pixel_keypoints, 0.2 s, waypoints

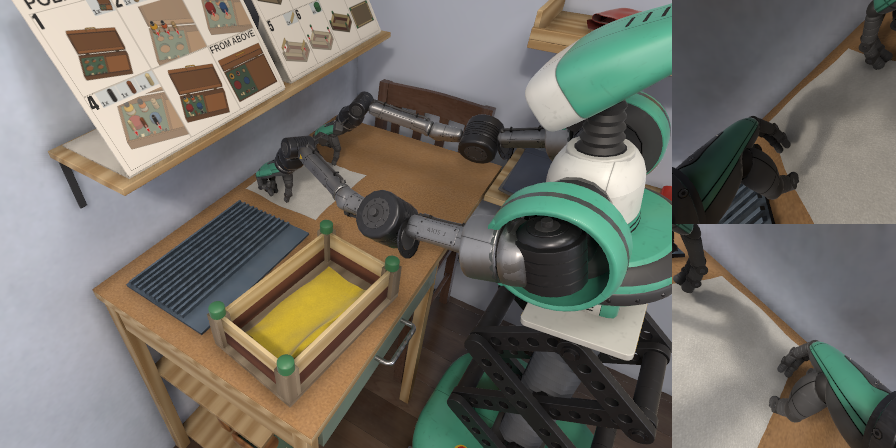R -30 -198 1405, 0 76 65, -88 -30 36, 37, tips 15 20 125, 23 72 125, 7 72 125, -10 40 66, -21 39 60. L -155 -82 1267, 1 77 64, 74 43 -52, 37, tips 15 -20 124, 23 -73 125, 6 -73 125, -10 -41 66, -21 -39 59. Base. Camera 1585, 0 -76 -65

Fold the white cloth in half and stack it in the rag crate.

R489353504496408505483402503t500500499i500500500m500500500r500500500l501500499 L439401503451464501435450505t499500500r500500500l500500500 B500500500
